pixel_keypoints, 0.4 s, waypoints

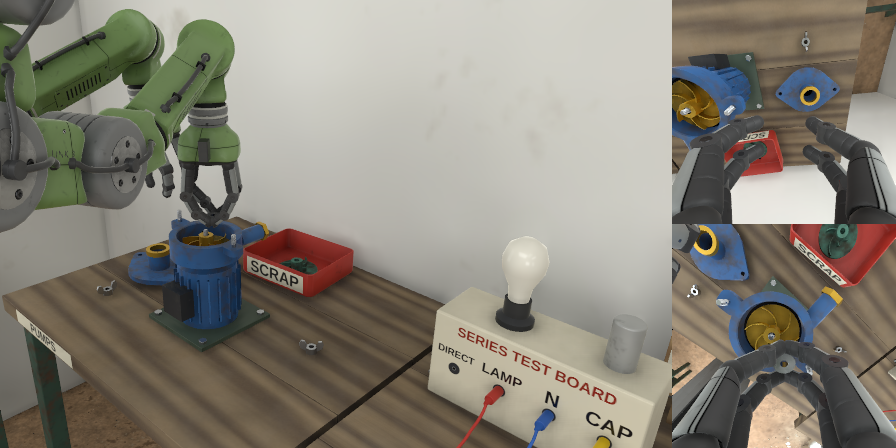R -198 -15 967, -3 92 39, 100 2 3, 0, tips 19 -3 145, 18 6 147, -18 5 146, -18 -4 145. L -305 -76 1085, 8 88 47, -66 -31 69, 46, tips 19 31 147, 18 -31 147, -18 -31 147, -18 31 146. Base. Camera 576, 4 -92 -39

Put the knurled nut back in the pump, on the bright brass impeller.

R363378520360484519375484521t500534474i500453458m500455460r500545460 L316406572311487559332503563t500500500i500500500m500500500r500500500 B500500500
